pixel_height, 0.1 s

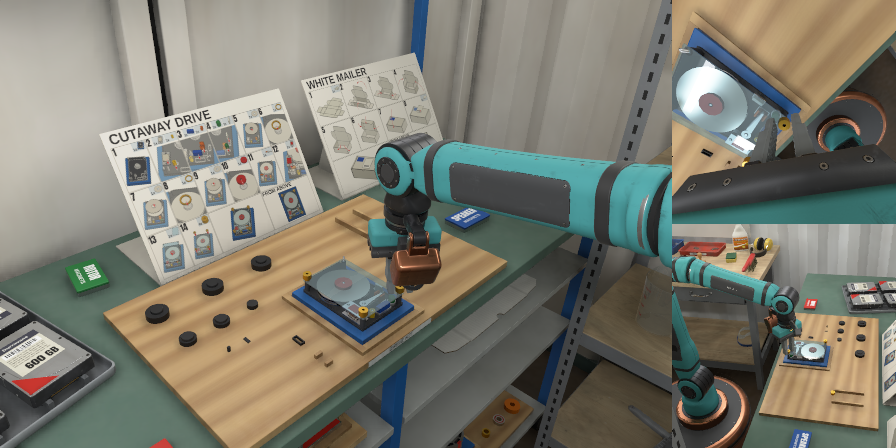R 115 572 772, 1 100 1, 99 -1 11, 21. Base. Camera 647, 1 51 86, 100 -1 0

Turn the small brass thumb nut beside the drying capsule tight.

R399284075500501500494 B500500500
